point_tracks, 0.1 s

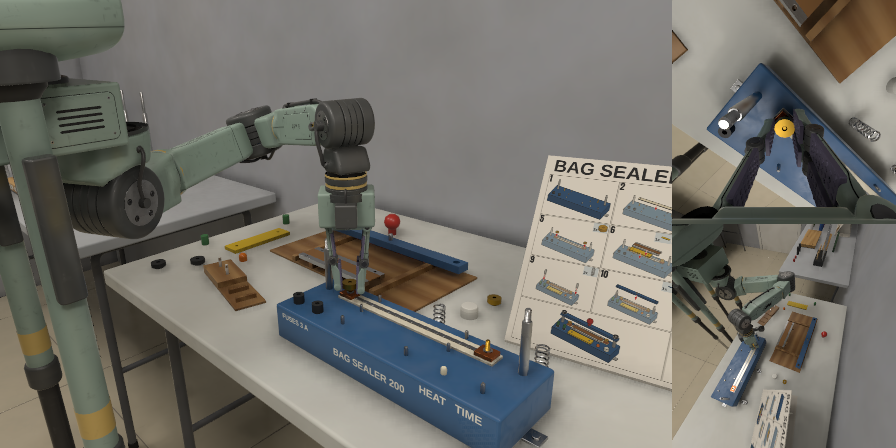R 21 86 856, 4 94 33, 100 -2 -6, 22. Base. Camera 462, -4 -94 -33
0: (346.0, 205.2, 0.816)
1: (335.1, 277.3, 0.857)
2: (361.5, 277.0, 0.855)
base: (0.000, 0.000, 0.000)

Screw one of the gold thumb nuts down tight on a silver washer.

0: (345.9, 205.7, 0.817)
1: (339.5, 275.3, 0.866)
2: (358.2, 279.5, 0.848)
